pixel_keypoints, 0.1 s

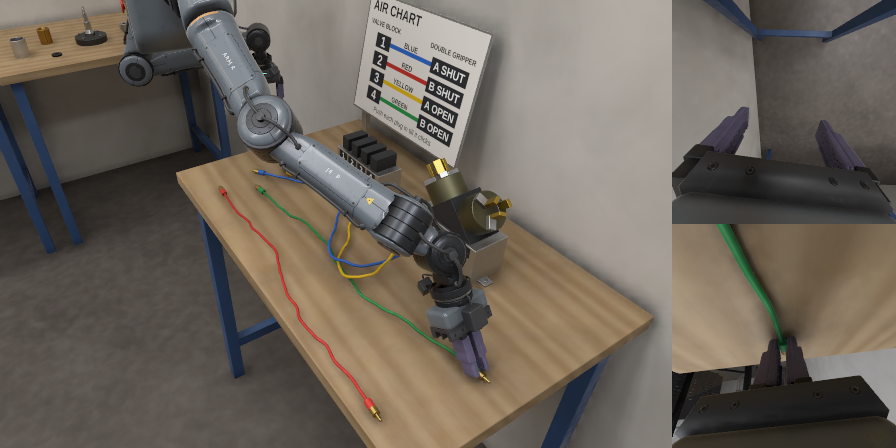R 234 238 885, 33 93 18, 80 -37 48, 13. L -226 -381 1668, 1 80 60, -92 24 -30, 94. Base. Camera 747, -1 -80 -61

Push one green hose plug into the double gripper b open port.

R616597488634698493641689487 L425265500 B500500500
